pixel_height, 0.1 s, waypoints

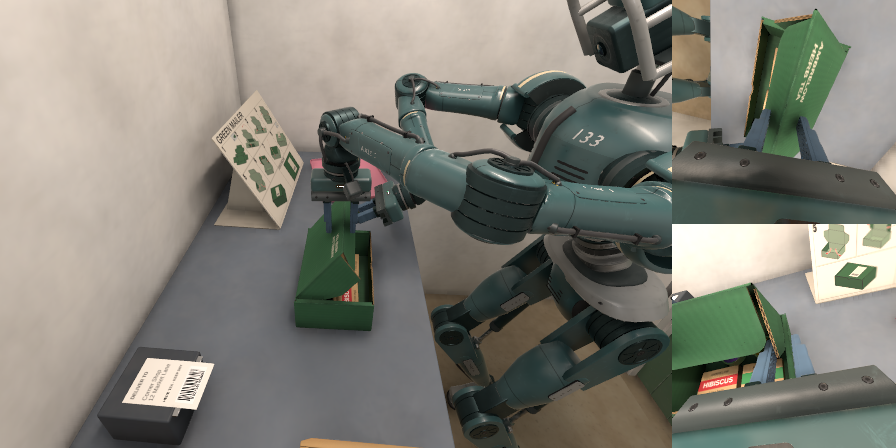R 45 497 722, -88 48 3, 4 1 100, 22. L 17 436 604, 2 100 0, -100 2 1, 38. Base. Camera 615, 1 58 81, 100 -2 0

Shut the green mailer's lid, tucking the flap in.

R358216123498500500501 L339228168501499500497 B500500500
